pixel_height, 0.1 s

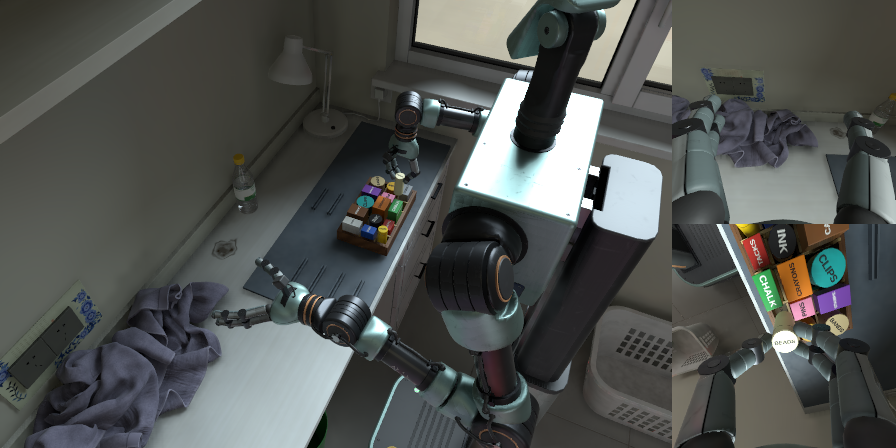R 176 1034 1116, -1 100 0, -75 -1 67, 19, tips 0 -19 145, 12 18 146, -12 16 147. L -197 856 595, -89 19 42, 43 0 90, 126, tips 0 75 145, 12 -74 147, -12 -74 147. Base. Camera 1210, -1 74 67, 100 1 0

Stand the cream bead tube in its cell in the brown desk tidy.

R403175174500497500485t500511496i500492497m500491497 L241289354500500500500
